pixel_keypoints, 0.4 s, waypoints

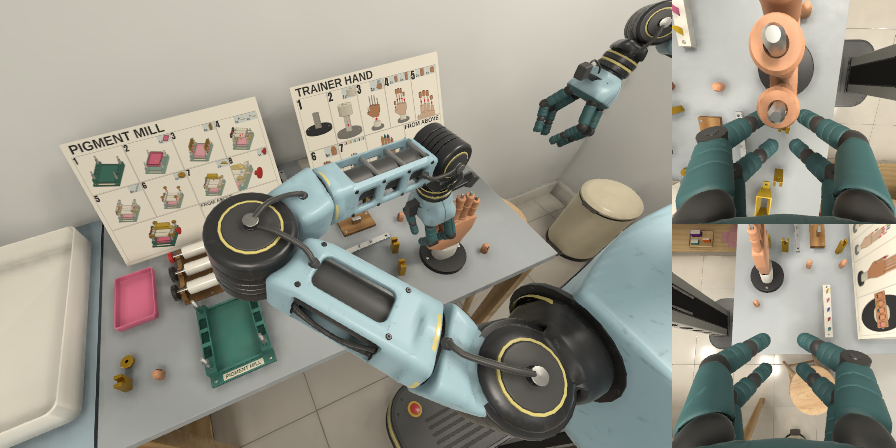R 458 -193 691, -43 70 57, -40 -71 58, 26, tips 18 -21 131, 19 21 131, -19 21 131, -19 -21 131. L 185 14 663, 14 55 83, 41 73 -55, 25, tips 19 20 131, 19 -21 131, -19 -14 130, -19 14 131. Base. Camera 676, -3 -62 -79

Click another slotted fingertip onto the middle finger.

R763283500720372503706356497t500500500i500500500m500500500r500500500 L596445478596516478583488484t500501500i500500500m500494500r500507500 B500499500
